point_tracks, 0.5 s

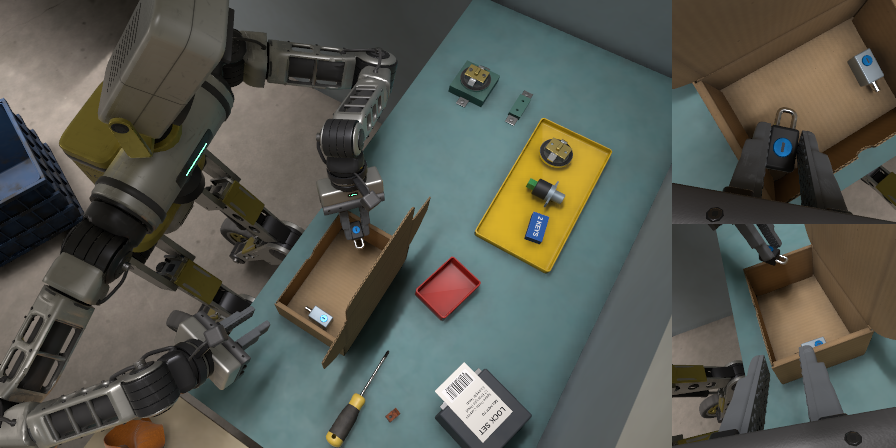R -135 161 920, 57 -31 76, 74 61 -30, 26. L 39 11 1048, 14 73 67, -97 24 -7, 23. Base. Camera 1099, -3 -41 -91
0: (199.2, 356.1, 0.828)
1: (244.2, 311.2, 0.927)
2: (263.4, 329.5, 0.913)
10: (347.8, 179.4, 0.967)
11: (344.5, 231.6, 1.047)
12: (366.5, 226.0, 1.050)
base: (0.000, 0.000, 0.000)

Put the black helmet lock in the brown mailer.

0: (199.1, 356.1, 0.828)
1: (244.2, 311.2, 0.926)
2: (263.4, 329.5, 0.912)
10: (335.6, 193.4, 0.971)
11: (333.0, 243.3, 1.052)
12: (352.1, 239.3, 1.054)
